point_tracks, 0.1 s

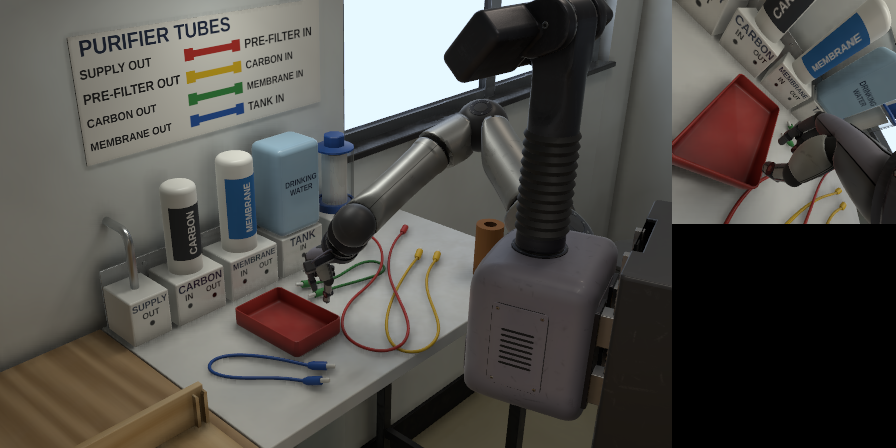R -29 122 1372, 2 88 47, -51 -40 76, 18, tips 13 18 104, 13 61 105, 5 36 59, -9 34 54. Base. Camera 767, -1 -91 -42
0: (317.5, 232.1, 1.315)
1: (324.4, 295.4, 1.357)
2: (314.0, 285.5, 1.386)
3: (0.013, 0.018, 0.104)
4: (0.013, 0.061, 0.105)
5: (0.005, 0.036, 0.059)
6: (-0.009, 0.034, 0.054)
base: (0.000, 0.000, 0.000)

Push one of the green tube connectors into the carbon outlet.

0: (343.2, 210.1, 1.401)
1: (332.8, 274.0, 1.417)
2: (321.5, 265.7, 1.446)
3: (0.012, 0.017, 0.104)
4: (0.013, 0.060, 0.105)
5: (0.005, 0.037, 0.061)
6: (-0.009, 0.034, 0.055)
